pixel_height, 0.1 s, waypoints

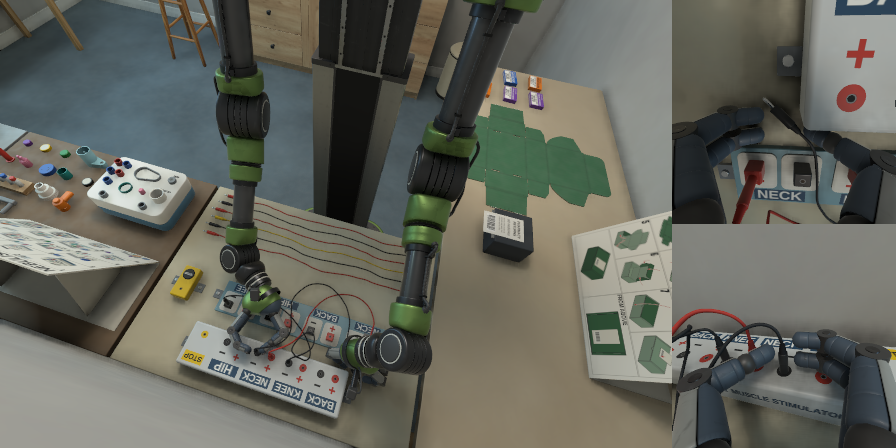R -136 740 112, -3 7 -100, -100 -3 3, 17, tips 0 -18 130, 12 17 131, -12 17 131. L 94 808 87, 1 99 -15, -93 7 37, 38, tips 0 28 128, 12 -27 130, -12 -27 130. Base. Camera 810, 5 85 52, 100 -6 0

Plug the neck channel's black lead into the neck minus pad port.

R254353069499500500499t500500500i500500500m500500500 L357371002499500501491t500496499i500504499m500504499 B500500500
